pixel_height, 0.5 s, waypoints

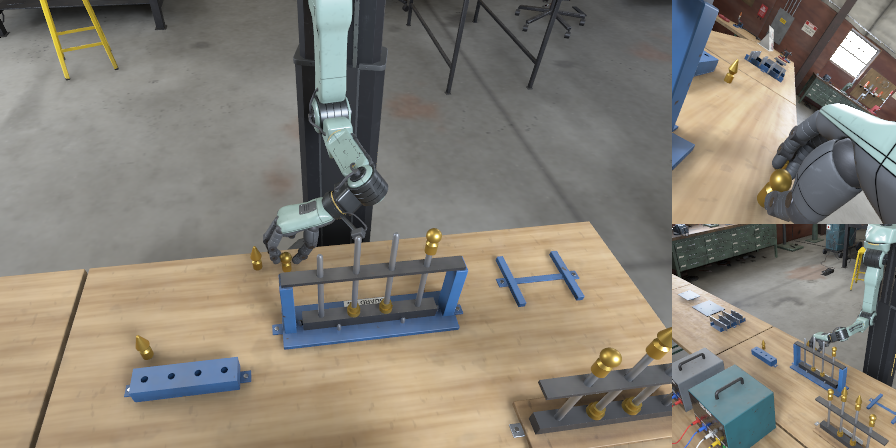R -110 833 706, -29 95 -10, -95 -30 -4, 27, tips 19 31 149, 31 78 150, 8 76 150, -13 48 80. Camera 881, 1 72 70, 100 -1 0

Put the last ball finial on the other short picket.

R285255048500500500497t500500500i500491500m500500500r500499500
